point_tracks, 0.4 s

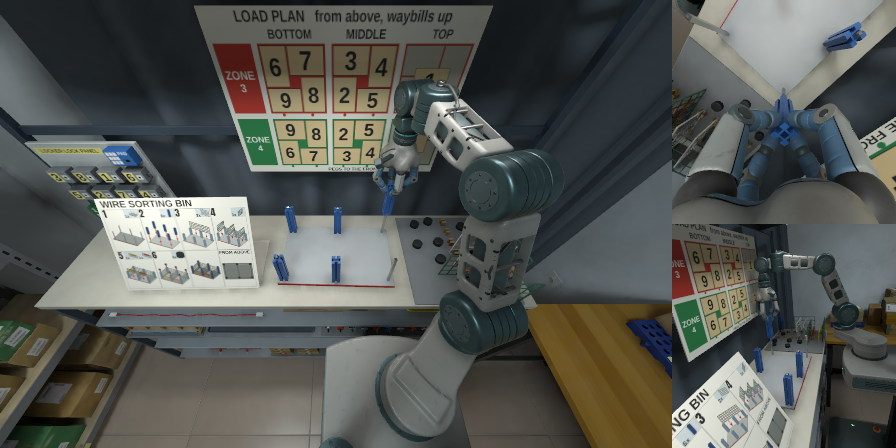R 175 -112 697, 0 65 76, 3 -76 65, 20, tips 0 -19 157, 19 0 157, 0 20 157, -19 0 157. Base. Camera 1552, 0 -65 -76
0: (399.6, 152.9, 0.606)
1: (392.1, 191.4, 0.685)
2: (390.4, 183.0, 0.710)
3: (0.000, -0.019, 0.157)
4: (0.019, 0.000, 0.157)
5: (0.000, 0.020, 0.157)
6: (-0.019, 0.000, 0.157)
base: (0.000, 0.000, 0.000)

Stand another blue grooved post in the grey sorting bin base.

0: (394.8, 174.2, 0.657)
1: (388.0, 206.1, 0.740)
2: (387.1, 200.9, 0.756)
3: (0.000, -0.007, 0.151)
4: (0.000, 0.000, 0.147)
5: (0.000, 0.001, 0.147)
6: (-0.001, 0.000, 0.147)
